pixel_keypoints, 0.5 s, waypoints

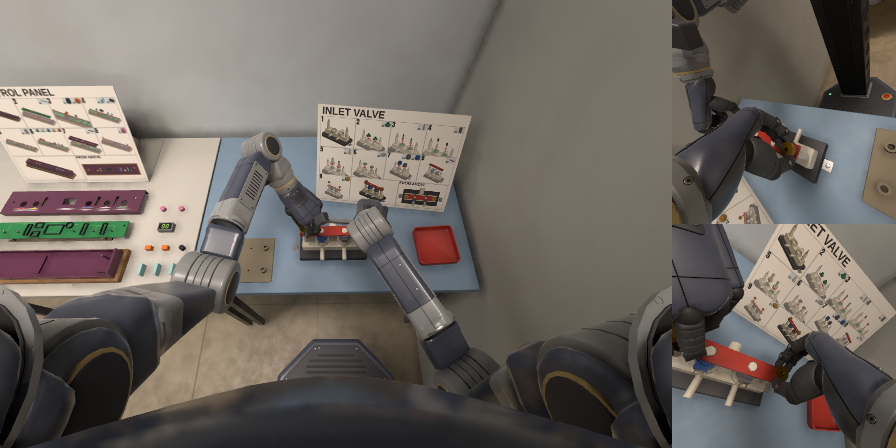R 69 9 775, 0 48 88, 17 -87 47, 15, tips 16 31 124, 24 61 125, 6 61 125, -10 40 61, -21 40 55. L -86 10 774, 0 47 88, -76 -57 30, 16, tips 14 -31 124, 24 -62 125, 6 -61 124, -10 -40 61, -21 -40 55. Base. Head 0 62. Camera 817, 0 -47 -88

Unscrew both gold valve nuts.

R528468499528507505522499494t500519493i498489496m500490496r500501496l500500498 L462469499463506491471504507t505478493i498509497m500508497r500499496l499499496 B500500500 E499500
